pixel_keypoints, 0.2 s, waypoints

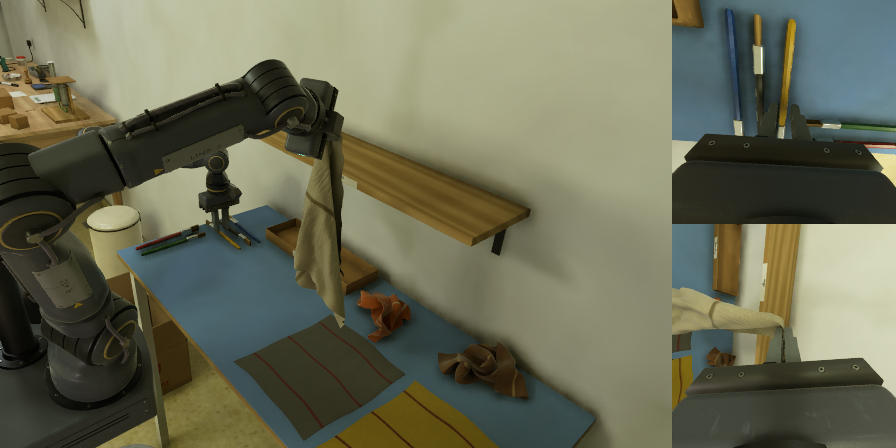R -6 -156 843, 33 4 94, 24 -97 -4, 2. L -352 9 1512, -5 88 48, -75 28 -60, 19. Base. Camera 784, 6 -88 -48

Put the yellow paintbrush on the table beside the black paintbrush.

R469337500494369500496356501 L382440494377498491391491495
